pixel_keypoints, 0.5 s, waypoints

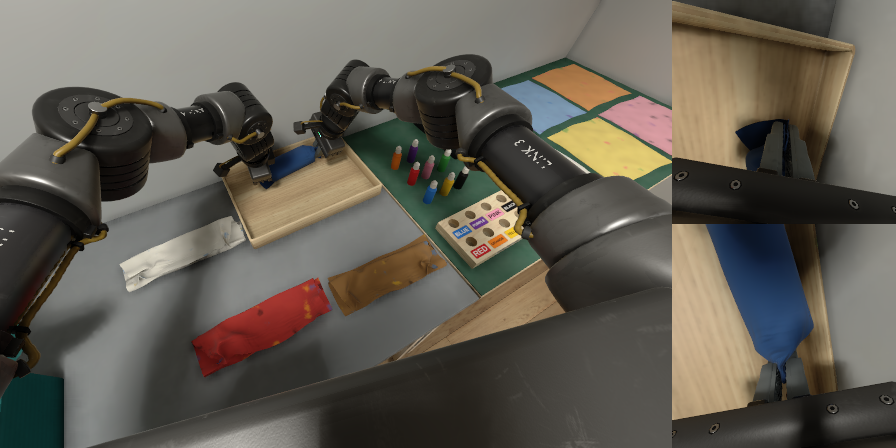R -58 -214 832, -34 25 91, -45 -89 8, 7. L -216 -142 781, -19 18 97, -34 -93 10, 5. Base. Head -14 55. Camera 592, 0 -57 -82

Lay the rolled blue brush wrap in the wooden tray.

R490359517480395515477387514 L417397518421418515423426516 B500500500
